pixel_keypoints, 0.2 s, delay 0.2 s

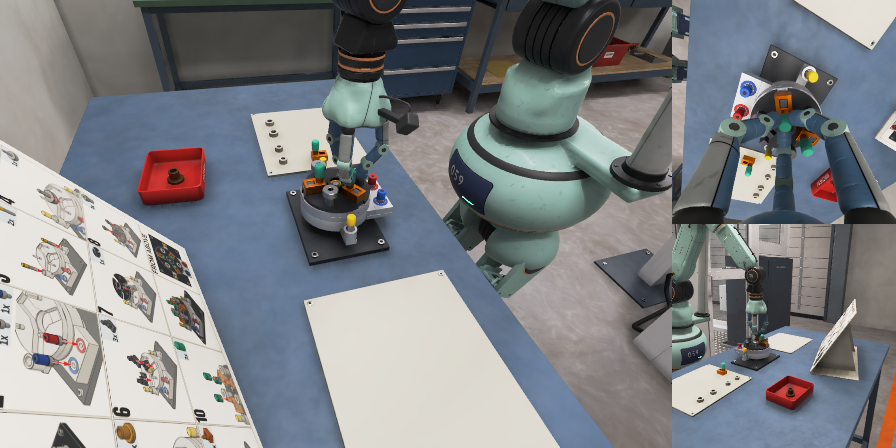R 24 -83 576, -5 75 66, -98 10 -18, 10, tips 0 -12 146, 13 6 147, -11 6 146. Base. Camera 453, 4 -73 -68

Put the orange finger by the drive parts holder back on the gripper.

R521309501525419502503422500t500496500i504502500m496502500
